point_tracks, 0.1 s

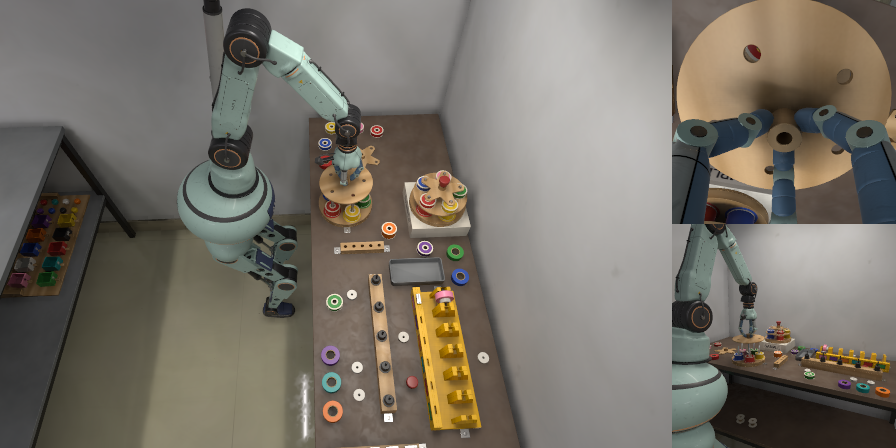R 34 -151 1448, 0 55 84, 22 -82 53, 19, tips 0 -18 146, 16 9 146, -15 8 146. Base. Camera 1290, 0 -54 -84
0: (346.1, 152.5, 1.348)
1: (344.1, 181.8, 1.438)
2: (346.5, 172.8, 1.459)
3: (0.000, -0.018, 0.146)
4: (0.016, 0.009, 0.146)
5: (-0.015, 0.008, 0.146)
base: (0.000, 0.000, 0.000)

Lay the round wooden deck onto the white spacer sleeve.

0: (346.9, 153.2, 1.351)
1: (344.8, 180.8, 1.445)
2: (346.4, 175.2, 1.458)
3: (0.000, -0.005, 0.140)
4: (-0.002, -0.001, 0.136)
5: (0.002, -0.001, 0.136)
